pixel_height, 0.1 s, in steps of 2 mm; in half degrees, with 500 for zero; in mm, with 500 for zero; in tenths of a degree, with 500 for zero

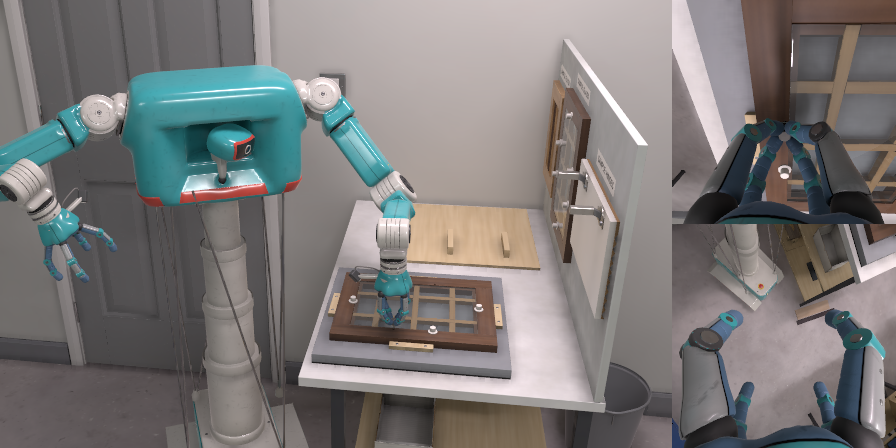R -530 700 1360, 38 91 17, 25 8 -96, 112, tips 0 -63 123, 63 0 123, 0 62 123, -63 0 123. L 125 894 1441, 2 100 -2, -60 3 80, 8, tips 0 11 123, 10 0 124, 0 -11 124, -13 0 123. Base. Camera 1769, 0 41 91, 100 1 0

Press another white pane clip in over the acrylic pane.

R084261534500500500501t500500500i500500500m500500500r500500500 L392319434500500500492t499489494i487499493m496519489r512500494 B500500500
